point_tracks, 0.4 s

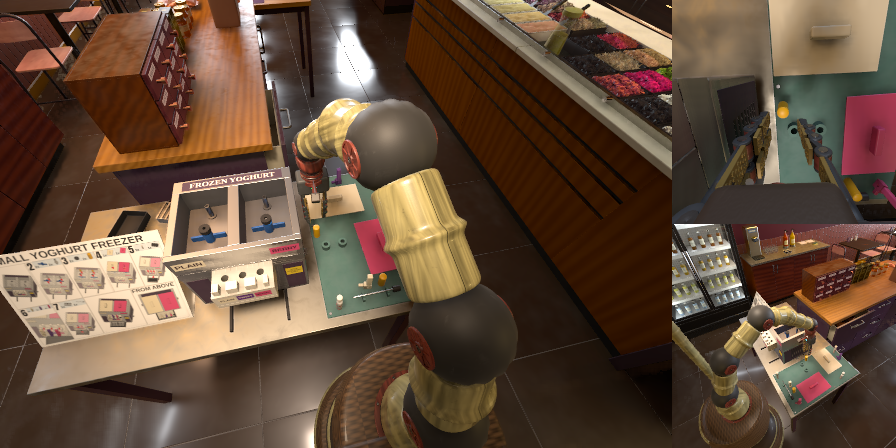R -68 -36 952, 0 59 81, 98 -17 12, 39. Base. Camera 887, 0 -58 -81
0: (312.2, 187.2, 0.855)
1: (305.7, 213.7, 0.949)
2: (323.3, 210.8, 0.956)
base: (0.000, 0.000, 0.000)

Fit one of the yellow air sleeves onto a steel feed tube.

0: (312.6, 197.2, 0.890)
1: (306.2, 221.7, 0.984)
2: (323.2, 218.8, 0.991)
